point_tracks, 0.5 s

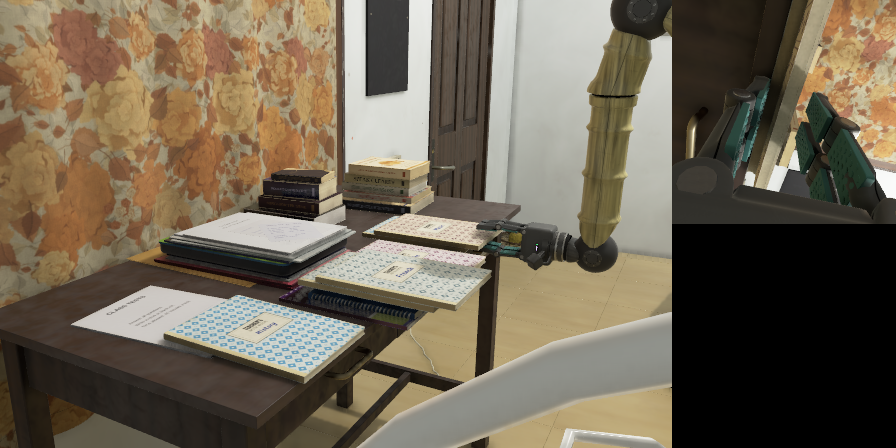R 340 27 1422, -87 -14 48, 0 -96 -27, 36. Base. Camera 426, -1 -96 -27
0: (540.1, 242.9, 1.365)
1: (484.9, 246.7, 1.430)
2: (486.6, 222.8, 1.415)
base: (0.000, 0.000, 0.000)

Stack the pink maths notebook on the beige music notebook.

0: (559.1, 246.0, 1.342)
1: (502.2, 249.7, 1.408)
2: (504.1, 225.5, 1.392)
